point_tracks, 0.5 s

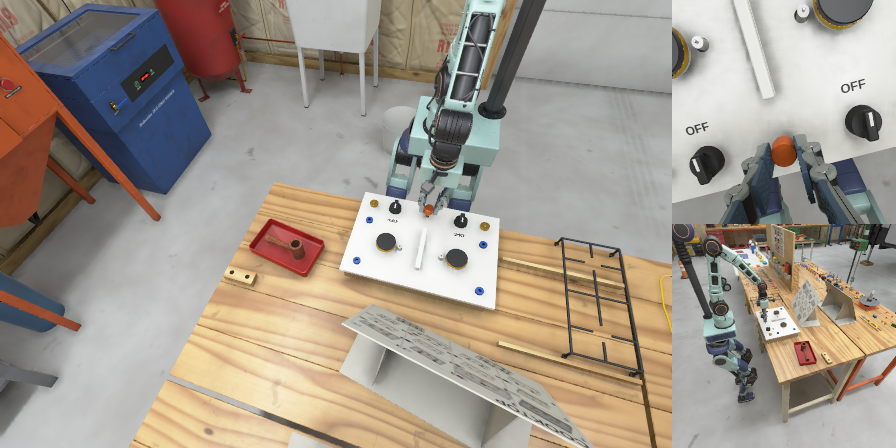R 265 -50 922, 6 55 83, -95 -22 22, 25. Base. Camera 1717, -6 -56 -82
0: (437.1, 176.9, 0.823)
1: (436.9, 207.0, 0.917)
2: (420.7, 203.6, 0.927)
base: (0.000, 0.000, 0.000)

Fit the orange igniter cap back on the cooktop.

0: (436.3, 180.2, 0.832)
1: (434.5, 209.3, 0.927)
2: (421.9, 206.7, 0.935)
